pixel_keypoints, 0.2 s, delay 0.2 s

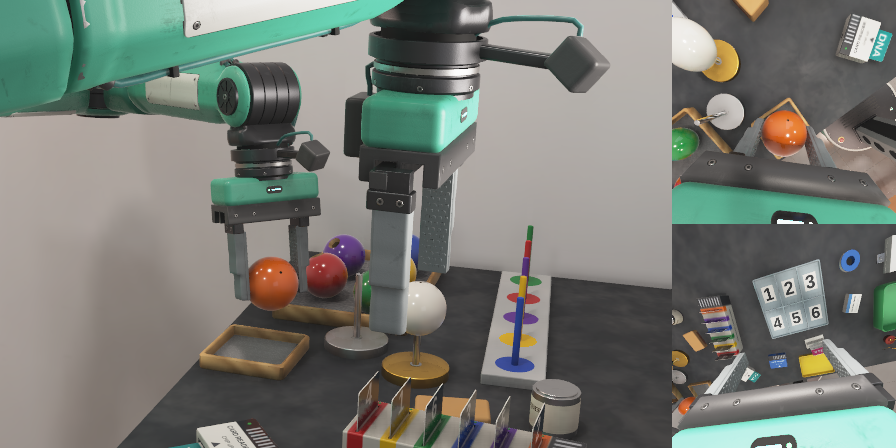R 48 35 649, -4 96 27, -30 25 -92, 110. L -72 67 1147, 6 99 10, -88 10 -47, 59. Camera 480, 4 -96 -28

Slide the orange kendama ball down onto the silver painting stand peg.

R589300498600541499551636498 L444385533437544509492532505
